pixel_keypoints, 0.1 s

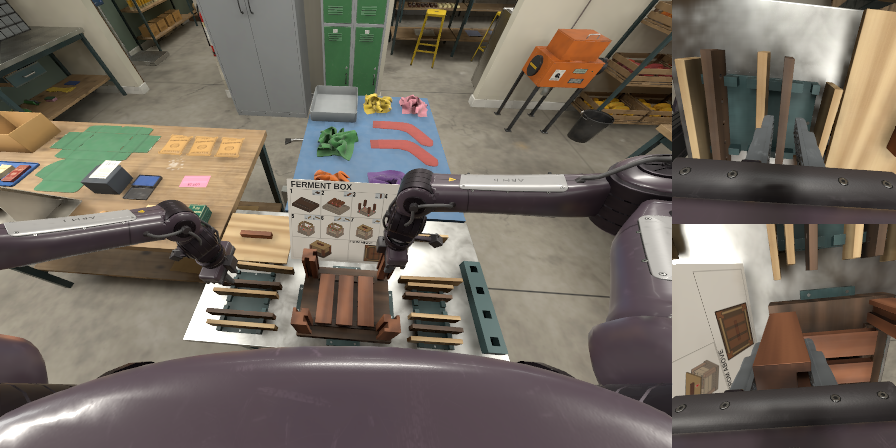R 151 110 655, 0 57 82, -8 82 -57, 40. L -324 160 697, 0 57 82, 7 -82 57, 22. Base. Head 0 55. Camera 764, 0 -57 -82

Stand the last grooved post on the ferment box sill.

R560524506550544501551567510 L380551510399567508394586509 B500500500 E500500
